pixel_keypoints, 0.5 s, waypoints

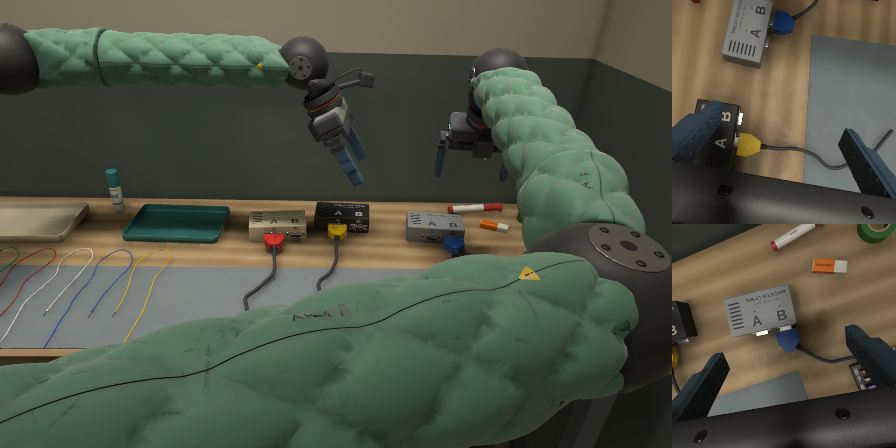R 255 -99 914, 2 61 79, 99 8 -8, 110. L 42 -111 910, 47 79 39, -11 49 -86, 110. Camera 1399, 3 -87 -50

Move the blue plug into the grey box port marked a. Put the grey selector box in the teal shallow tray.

R642386529602451524656456527 L518358558545456563545418548
